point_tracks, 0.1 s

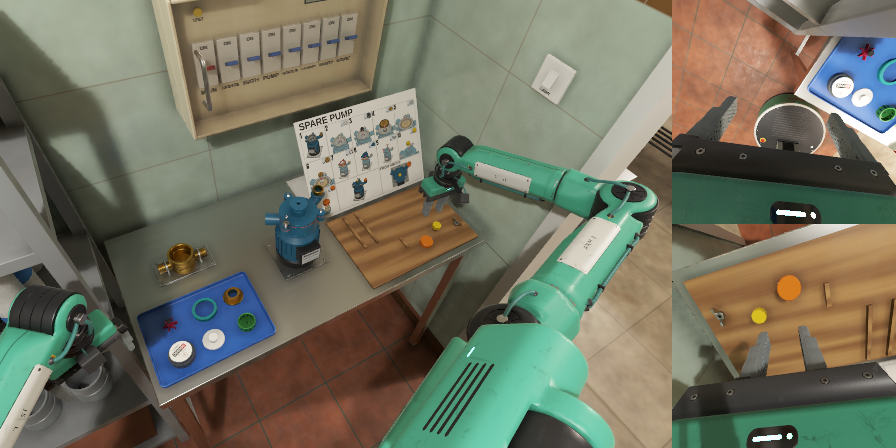R 272 -41 1210, -10 63 77, -90 29 -34, 35. L -424 257 765, -9 63 77, 62 -57 54, 110. Base. Camera 996, 9 -63 -77
0: (443.9, 178.2, 1.117)
1: (439.4, 205.6, 1.220)
2: (423.4, 211.0, 1.201)
10: (71.9, 338.5, 0.673)
11: (129.5, 341.1, 0.800)
12: (62.1, 395.7, 0.730)
base: (0.000, 0.000, 0.000)

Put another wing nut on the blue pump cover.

0: (458.3, 180.1, 1.146)
1: (452.2, 206.3, 1.250)
2: (437.8, 212.6, 1.228)
10: (71.7, 338.4, 0.672)
11: (129.4, 341.0, 0.800)
12: (62.0, 395.6, 0.730)
